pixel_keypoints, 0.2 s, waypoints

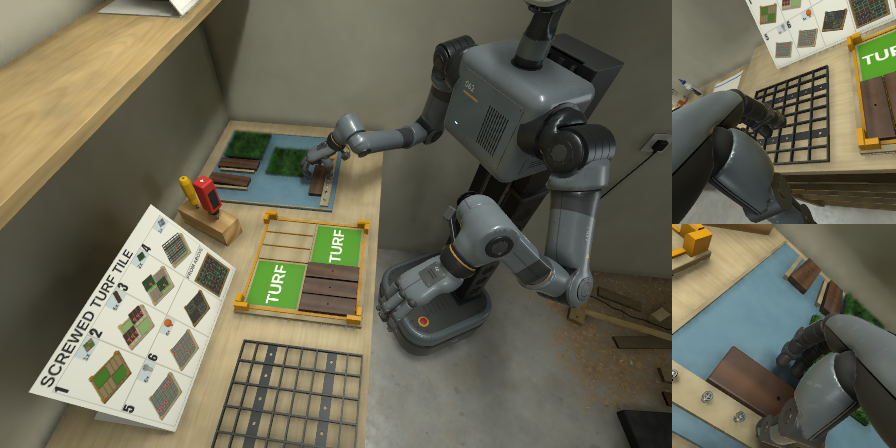R -61 -172 1197, 0 63 77, -99 -9 8, 56, tips 17 10 124, 27 83 125, 6 83 125, -13 40 67. L 149 157 690, 0 63 77, 93 -29 24, 96, tips 17 13 122, 29 -106 123, 6 -107 125, -18 -107 121. Base. Camera 1726, 0 -63 -77

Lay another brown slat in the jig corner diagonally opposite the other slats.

R478389505490430505469428505t501501500i500500500m500499500r500500499 L583567500 B500500500
